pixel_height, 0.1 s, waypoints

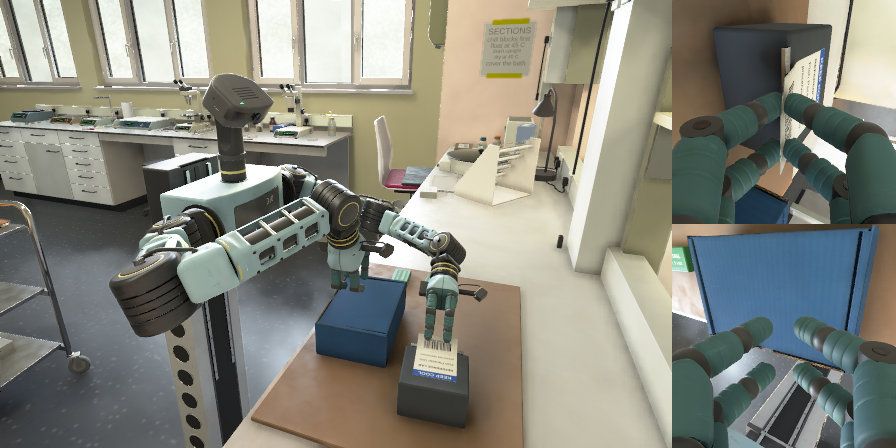R 32 417 758, 16 88 44, -29 47 -84, 13, tips 19 -15 131, 19 14 131, -19 14 131, -19 -14 131. L 197 513 694, -25 47 -85, -13 -88 -45, 0, tips 18 7 130, 19 -6 131, -19 -7 130, -19 6 131. Base. Camera 608, 0 36 93, 100 1 0

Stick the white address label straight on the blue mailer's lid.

R353278191499499500501t500500500i500501500m500501500r500499500 L437330109500499500500t500493497i500513494m500510495r500486493 B500500500
